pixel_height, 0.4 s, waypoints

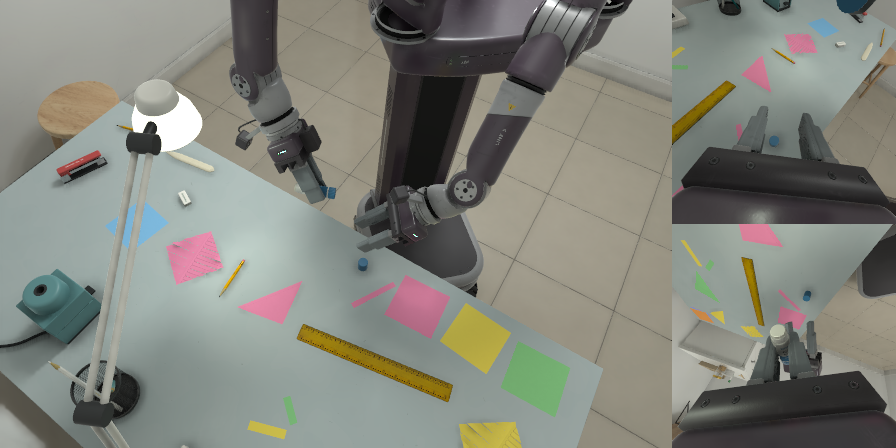R -34 655 487, 41 81 -41, 16 38 91, 18. L 56 761 461, -78 62 -4, -6 0 100, 45. Camera 895, 0 84 54, 100 0 0

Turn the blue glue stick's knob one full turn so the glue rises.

R316191240500500500482 L360213198495519549500
